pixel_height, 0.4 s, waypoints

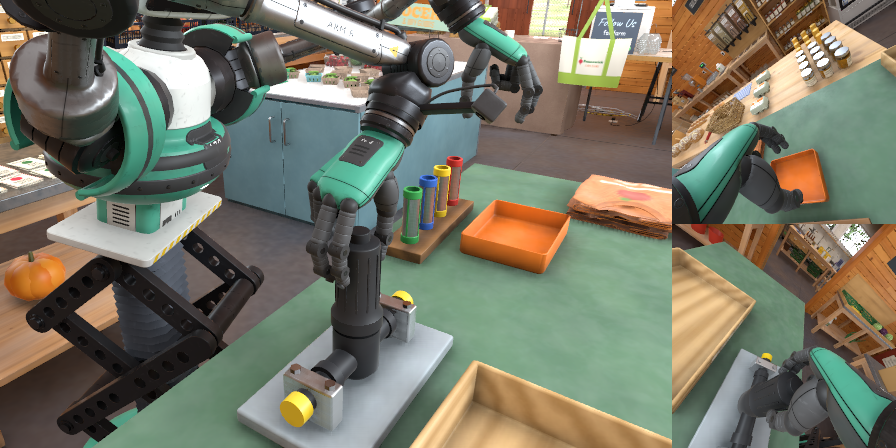R 26 271 493, 0 100 1, -69 0 -72, 53, tips 15 13 124, 24 81 126, 6 81 126, -10 40 66, -21 39 60. L 245 173 793, 0 100 0, -96 0 28, 62, tips 15 -8 124, 24 -85 126, 6 -86 125, -10 -41 66, -21 -39 59. Base. Camera 441, 0 42 91, 100 0 0

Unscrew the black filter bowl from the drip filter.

R357260169501499501493t500505500i500495500m500494500r500500499l500500499 L493110268500500500501t500500500i500500500m500500500r500500500l500500500 B500500500
